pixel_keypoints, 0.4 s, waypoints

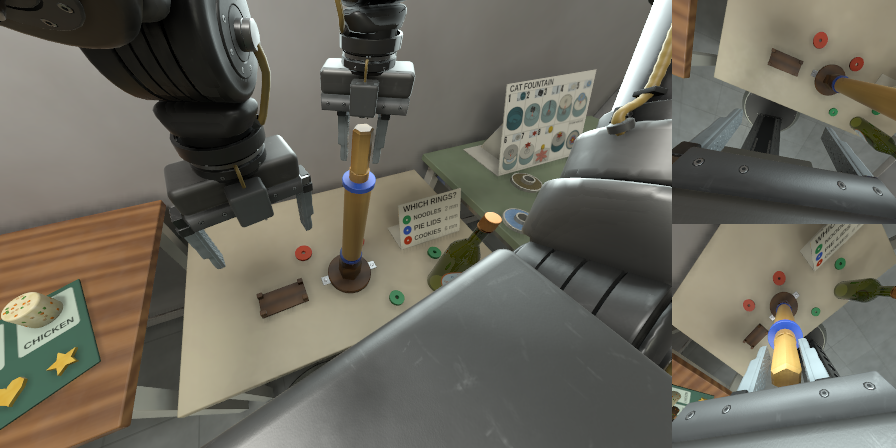R 39 -116 363, 1 64 77, 99 13 -11, 41. L -95 18 295, 0 63 77, 86 -39 32, 110. Base. Camera 1296, 0 -63 -77

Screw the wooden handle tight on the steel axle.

R531262499511404451535381547 L395403498 B500500500
